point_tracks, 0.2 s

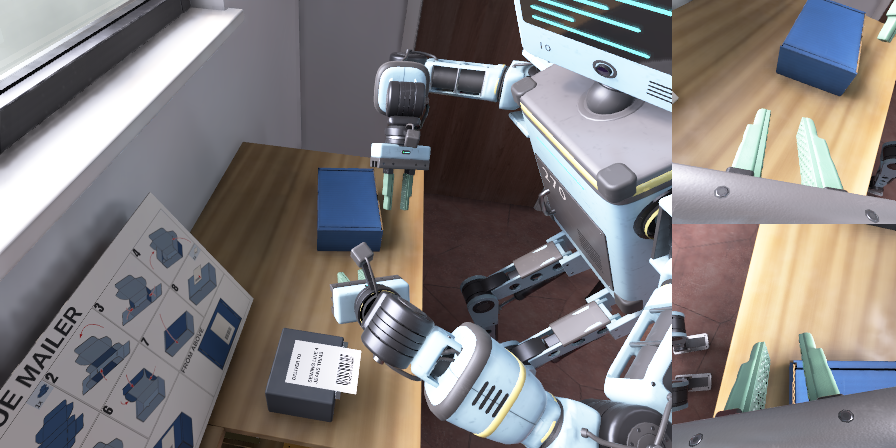R 125 -41 862, -6 98 19, -95 0 -31, 28. L 28 94 721, -23 -19 95, 97 -11 22, 26. Base. Camera 719, 4 -72 -70
0: (400.2, 144.1, 0.839)
1: (405.5, 203.2, 0.869)
2: (384.7, 202.9, 0.854)
10: (373.6, 303.2, 0.606)
11: (363.9, 275.6, 0.726)
12: (338.6, 279.1, 0.716)
base: (0.000, 0.000, 0.000)

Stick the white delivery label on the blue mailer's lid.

0: (385.9, 132.6, 0.854)
1: (384.1, 190.7, 0.892)
2: (363.5, 187.9, 0.878)
10: (395.6, 318.1, 0.588)
11: (369.8, 291.3, 0.706)
12: (345.8, 290.9, 0.687)
